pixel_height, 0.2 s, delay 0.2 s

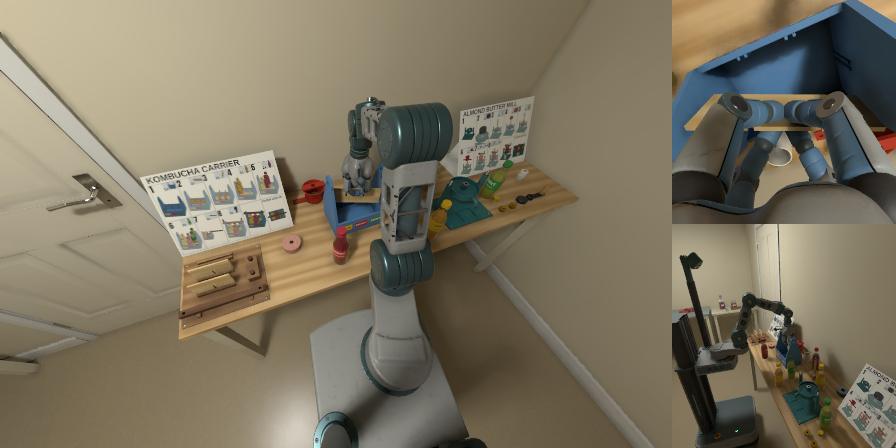R 72 585 598, 0 100 0, -71 0 71, 7, tips 0 -11 156, 12 0 156, 0 14 156, -14 0 156. Base. Camera 733, 0 80 60, 100 0 0

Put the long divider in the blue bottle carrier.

R355191143502482500493t501513493i482498489m504483490r519498489
